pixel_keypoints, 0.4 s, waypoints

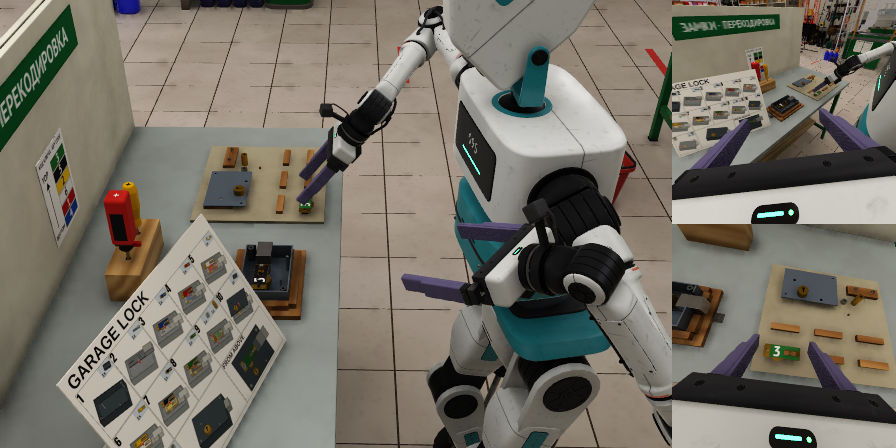R -73 -88 1784, -60 63 49, 2 -60 80, 91. L 156 48 1156, -64 -6 77, 67 -54 52, 128. Base. Camera 1043, 0 -81 -59

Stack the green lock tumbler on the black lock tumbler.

R498407510467478510469439510 B500500500
